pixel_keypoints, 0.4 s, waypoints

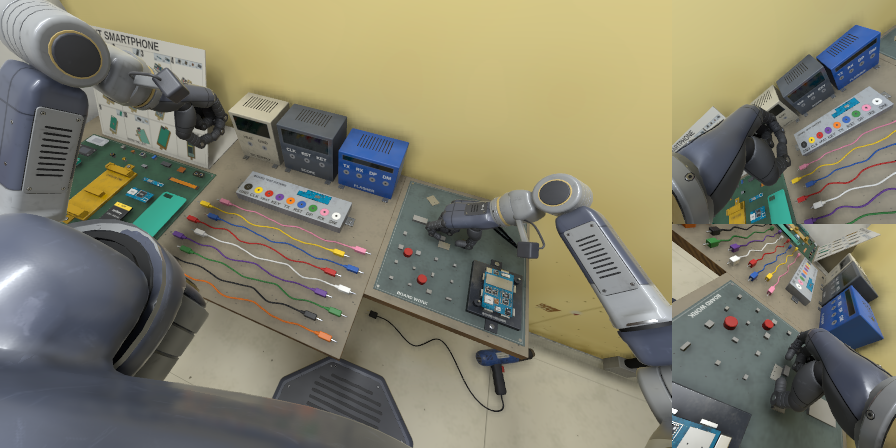R 260 42 633, -2 55 83, -92 -34 21, 18, tips 17 24 106, 17 70 108, 7 44 74, -10 40 66, -22 39 60. L -230 -152 502, 0 56 83, -38 77 -52, 0, tips 16 -42 103, 20 -51 105, 7 -44 66, -10 -42 59, -22 -41 53. Base. Camera 566, 0 -56 -83

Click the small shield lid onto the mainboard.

R625490535615537528597527530t500499500i499500500m499500499r500500500l500500500 L347281501373384498381372503t503496498i501504498m500499494r500498496l500498496 B500500500
